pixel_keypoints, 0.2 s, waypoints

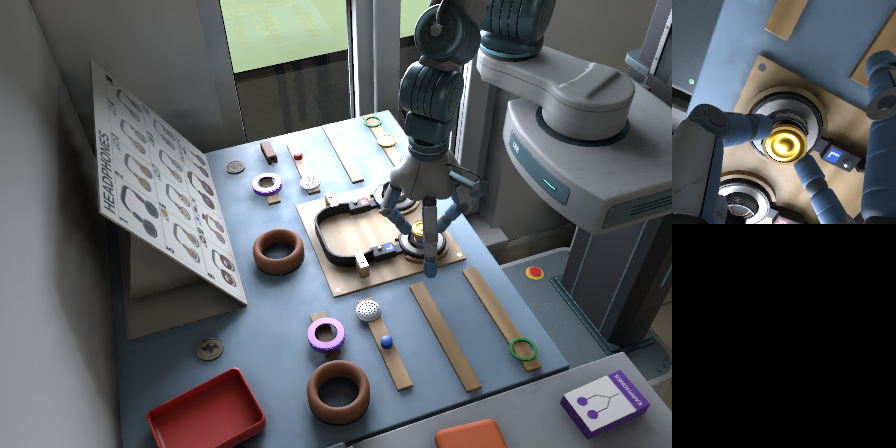R 147 2 1017, 5 71 70, -100 5 2, 35, tips 0 -27 157, 99 0 156, 0 27 157, -98 0 155. Camera 768, -5 -71 -70

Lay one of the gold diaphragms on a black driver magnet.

R588426509596506508572507508t500506498i500500500m500490496r500500500
